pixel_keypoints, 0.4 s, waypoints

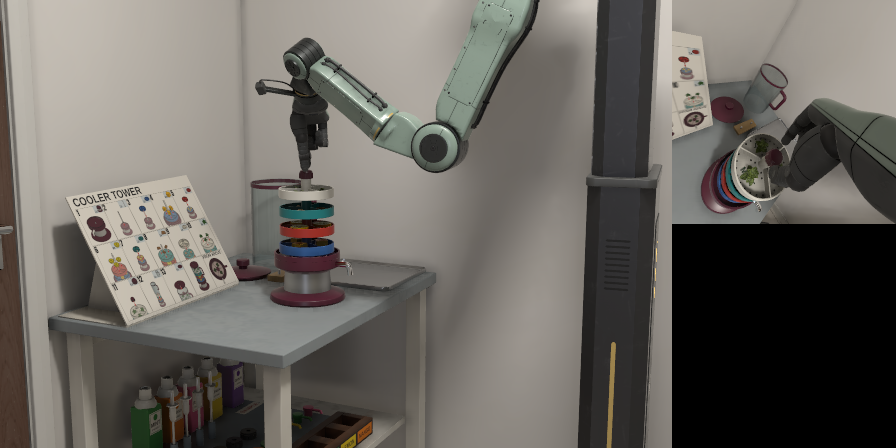R -68 -141 2132, 4 98 18, 6 -18 98, 25, tips 19 25 148, 20 87 150, 8 52 89, -13 48 79. Camera 548, -1 -98 -17

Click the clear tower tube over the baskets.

R455308496469387499467385496t500500500i500499500m500500501r500500500
